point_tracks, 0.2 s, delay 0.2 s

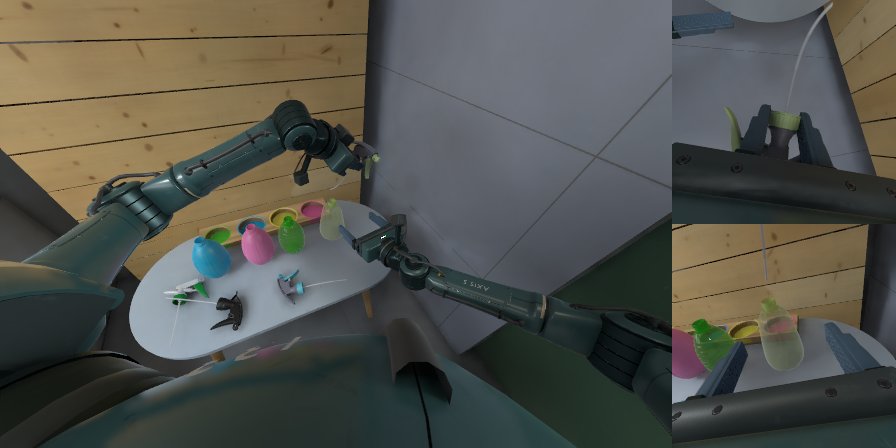R 60 -2 619, -50 -49 71, 86 -37 36, 90. L 43 -156 547, 53 3 85, -51 -79 34, 31. Base. Camera 582, 0 -69 -72
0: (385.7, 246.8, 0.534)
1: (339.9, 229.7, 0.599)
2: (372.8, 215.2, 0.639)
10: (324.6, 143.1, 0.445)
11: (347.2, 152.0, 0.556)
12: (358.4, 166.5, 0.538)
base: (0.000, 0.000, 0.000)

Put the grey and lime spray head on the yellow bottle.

0: (376.9, 243.6, 0.538)
1: (332.1, 228.1, 0.605)
2: (365.0, 213.5, 0.644)
10: (300.8, 142.0, 0.451)
11: (335.1, 150.8, 0.548)
12: (340.7, 154.0, 0.538)
